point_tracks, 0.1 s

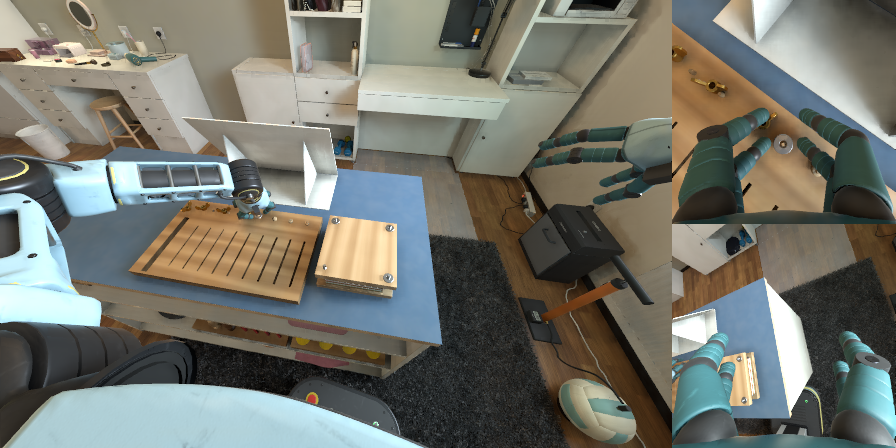R 416 -90 388, -11 9 99, 87 48 5, 112, tips 19 -66 131, 19 66 131, -19 66 131, -19 -66 131. L -248 -48 693, -23 22 95, 89 -34 29, 30, tips 18 23 131, 19 -23 131, -19 -23 131, -19 23 131. Base. Head 17 50. Camera 1331, 0 -65 -76
0: (692.2, 138.9, 0.270)
1: (543.9, 152.1, 0.385)
2: (606.0, 189.7, 0.392)
3: (0.019, -0.066, 0.131)
4: (0.019, 0.066, 0.131)
5: (-0.019, 0.066, 0.131)
6: (-0.019, -0.066, 0.131)
10: (249.9, 194.3, 0.580)
11: (263.0, 204.8, 0.701)
12: (246.8, 210.0, 0.686)
13: (0.018, 0.023, 0.131)
14: (0.019, -0.023, 0.131)
15: (-0.019, -0.023, 0.131)
16: (-0.019, 0.023, 0.131)
base: (0.000, 0.000, 0.000)
head: (0.295, 0.866)

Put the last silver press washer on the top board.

0: (692.4, 139.1, 0.270)
1: (544.1, 152.2, 0.385)
2: (606.1, 189.8, 0.392)
3: (0.019, -0.065, 0.131)
5: (-0.019, 0.065, 0.131)
6: (-0.019, -0.065, 0.131)
10: (250.3, 196.2, 0.584)
11: (261.8, 206.8, 0.704)
12: (248.8, 211.0, 0.692)
13: (0.018, 0.018, 0.131)
14: (0.019, -0.019, 0.131)
15: (-0.019, -0.019, 0.131)
16: (-0.019, 0.018, 0.131)
